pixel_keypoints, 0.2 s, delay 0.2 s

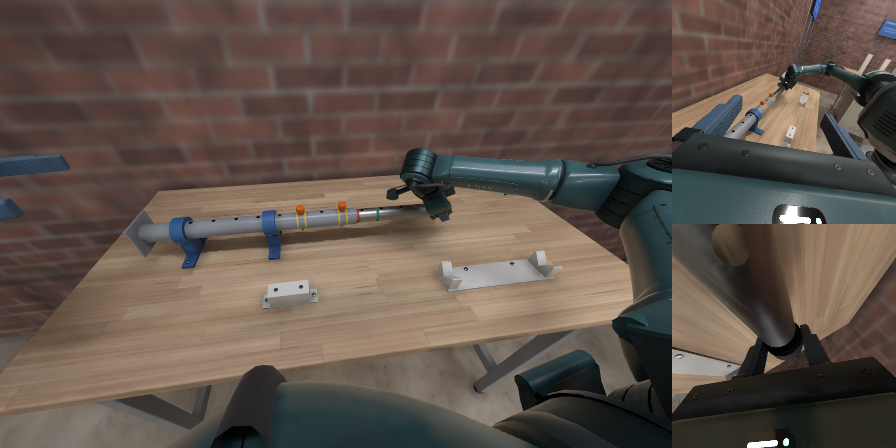R 281 -41 600, 57 34 75, -12 -87 48, 45. L -368 -49 270, 91 -21 36, 41 58 -70, 110. Base. Camera 432, 0 -76 -65

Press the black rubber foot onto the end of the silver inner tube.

R589447501604489504597464496 L092464499 B500500500
